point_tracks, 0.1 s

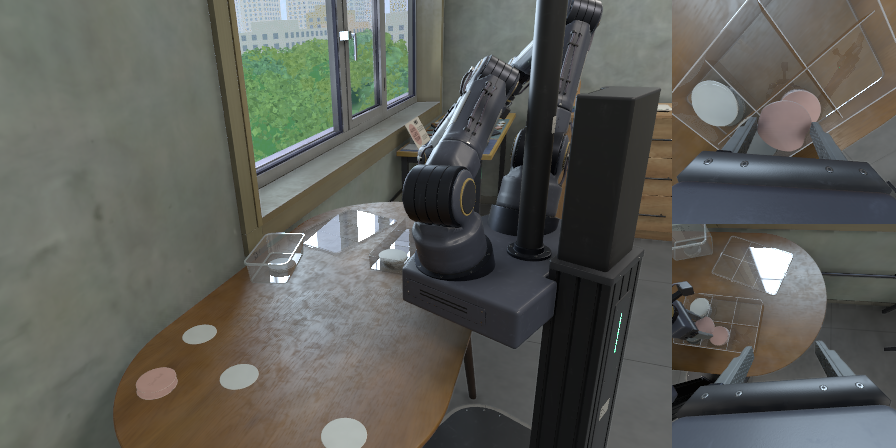R 463 -297 1576, -44 78 45, 26 -37 89, 88. L 284 18 1428, 6 93 37, 95 -16 26, 76. Base. Camera 1398, -6 -93 -37
0: (498.8, 99.4, 1.522)
1: (477.0, 135.7, 1.528)
2: (476.9, 128.9, 1.625)
10: (431.9, 190.4, 1.384)
11: (445.7, 226.4, 1.441)
12: (416.4, 231.7, 1.416)
base: (0.000, 0.000, 0.000)

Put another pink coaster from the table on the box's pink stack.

0: (498.7, 99.5, 1.522)
1: (476.9, 135.8, 1.528)
2: (476.8, 128.9, 1.625)
10: (439.5, 195.8, 1.402)
11: (452.9, 231.1, 1.458)
12: (424.2, 236.5, 1.433)
